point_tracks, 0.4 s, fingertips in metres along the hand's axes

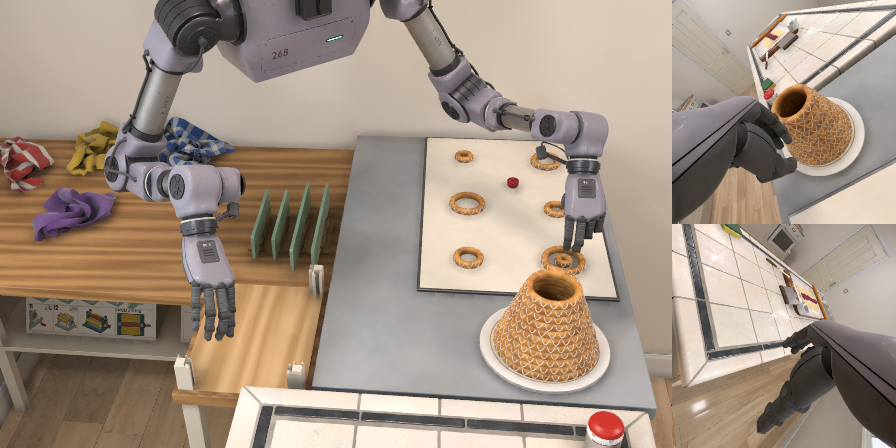R -220 154 1500, -22 87 44, 53 49 -70, 96, tips 15 -12 123, 26 105 124, 5 106 125, -16 106 122, -40 102 103. L 471 33 1736, 3 81 59, 11 -59 80, 20, tips 15 -29 124, 22 -64 125, 5 -64 125, -11 -40 66, -27 -38 59. Base. Camera 1253, -3 -81 -59
0: (219.9, 252.6, 1.447)
1: (195.1, 293.4, 1.540)
2: (223.5, 330.6, 1.460)
3 thumb: (0.015, -0.012, 0.123)
4 index: (0.026, 0.105, 0.124)
5 middle: (0.005, 0.106, 0.125)
6 ring: (-0.016, 0.106, 0.122)
7 little: (-0.040, 0.102, 0.103)
10: (576.6, 190.0, 1.665)
11: (567.5, 233.6, 1.752)
12: (569.5, 245.6, 1.720)
13 thumb: (0.015, -0.029, 0.124)
14 index: (0.022, -0.064, 0.125)
15 middle: (0.005, -0.064, 0.125)
16 ring: (-0.011, -0.040, 0.066)
17 little: (-0.027, -0.038, 0.059)
base: (0.000, 0.000, 0.000)

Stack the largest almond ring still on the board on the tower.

0: (219.9, 252.6, 1.447)
1: (195.0, 293.5, 1.540)
2: (223.4, 330.6, 1.459)
10: (576.4, 197.2, 1.750)
11: (567.5, 238.3, 1.837)
12: (569.5, 250.0, 1.804)
16 ring: (-0.012, -0.040, 0.065)
